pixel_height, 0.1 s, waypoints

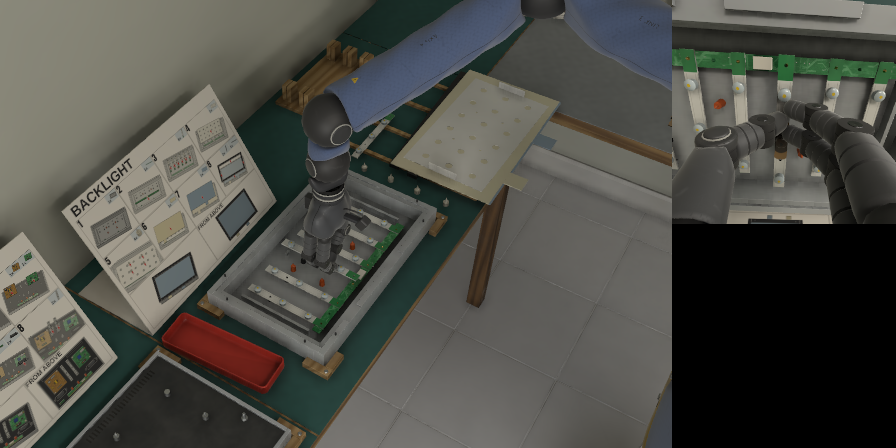R -11 1247 1060, 0 100 1, -54 0 -84, 0, tips 0 -8 176, 15 9 178, -15 9 178. Base. Camera 1304, 0 74 68, 100 0 0

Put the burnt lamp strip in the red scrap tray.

R324254074499499500500t500514493i500488494m500488494 B500500500
